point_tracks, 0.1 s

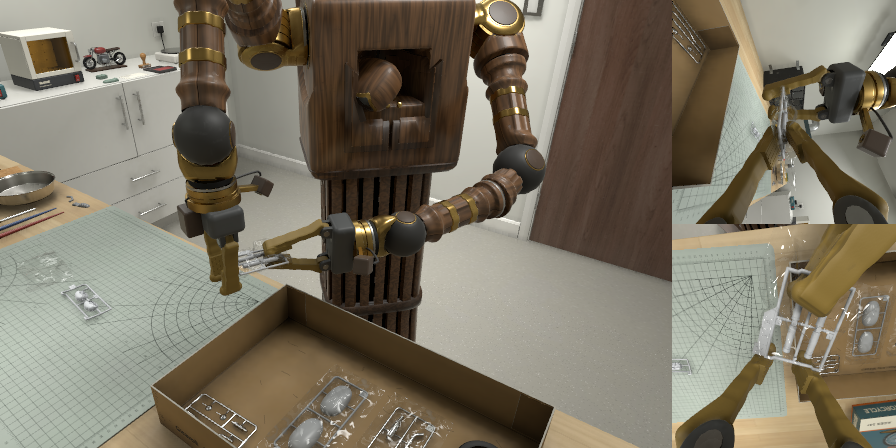R -158 76 680, 1 88 48, 56 40 -73, 23. L -94 45 709, -96 14 -24, 3 -81 -59, 5. Camera 538, 0 -87 -49
0: (213.1, 200.3, 0.622)
1: (218.2, 269.3, 0.695)
2: (229.9, 283.6, 0.664)
10: (348.8, 241.2, 0.739)
11: (271.3, 246.6, 0.702)
12: (272.1, 259.6, 0.717)

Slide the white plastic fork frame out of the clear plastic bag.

0: (218.2, 199.7, 0.625)
1: (222.7, 267.8, 0.699)
2: (234.1, 282.7, 0.667)
10: (349.8, 239.6, 0.739)
11: (272.4, 245.3, 0.703)
12: (273.0, 257.2, 0.716)
